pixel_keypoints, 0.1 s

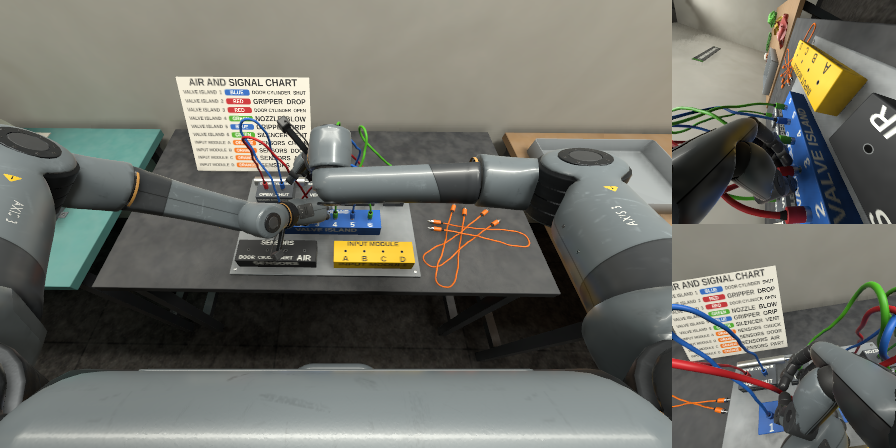R -108 -116 657, -65 43 63, 37 -54 75, 0, tips 17 36 108, 24 52 110, 6 45 63, -14 43 56. L -58 -29 766, -2 -7 100, -97 23 0, 14, tips 16 -29 124, 25 -59 123, 6 -61 124, -16 -85 121. Base. Head 0 57. Camera 713, 0 -54 -84

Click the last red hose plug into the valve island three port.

R486385499t501507496i499493496m500500500r500499501 L478486495472486494487481496t500502499i501490501m500494500r500499500 B500500500
